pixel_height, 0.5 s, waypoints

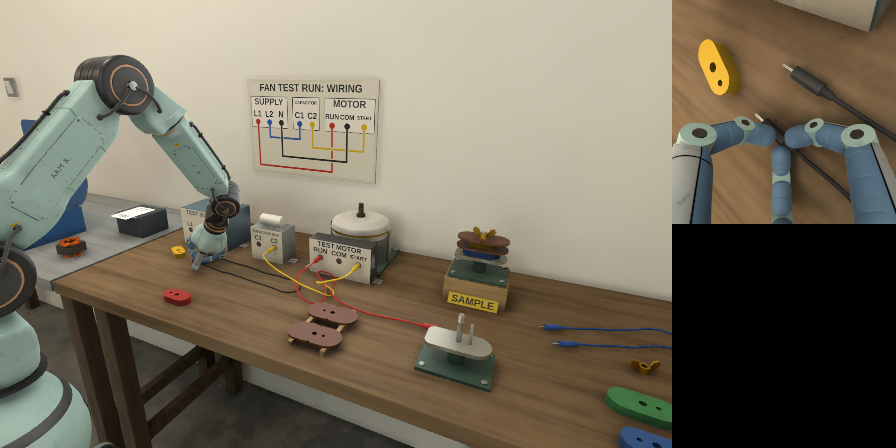R -386 484 1008, -45 84 29, 72 54 -43, 11, tips 0 -17 133, 10 4 133, -11 3 133. Base. Camera 489, 0 34 94, 100 -1 0

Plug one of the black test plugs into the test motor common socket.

R199263001500500500489t500504498i495498497m504501497
